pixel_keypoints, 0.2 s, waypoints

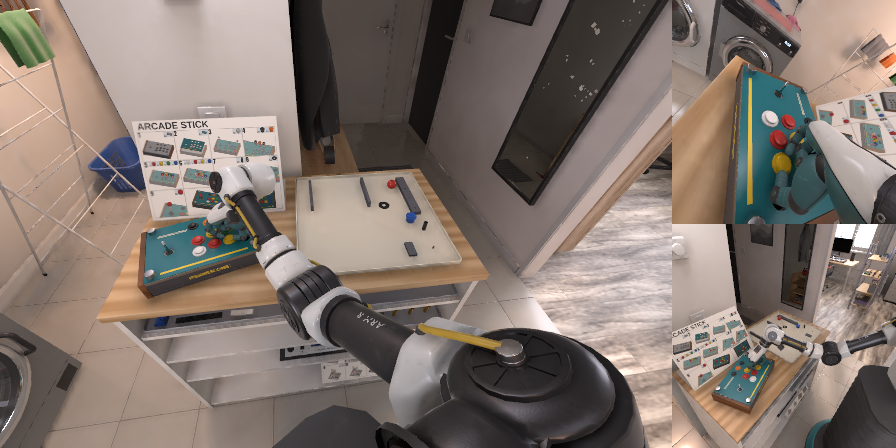R -291 42 754, -2 73 69, -99 -10 8, 13, tips 17 27 105, 18 66 106, 6 45 63, -10 43 56, -22 42 51. Base. Head -38 42. Camera 611, 2 -73 -69

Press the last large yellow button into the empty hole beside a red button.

R391457485409511484395508489t499498501i499502501m500499502r500499502l500499501 B500500500 E500500
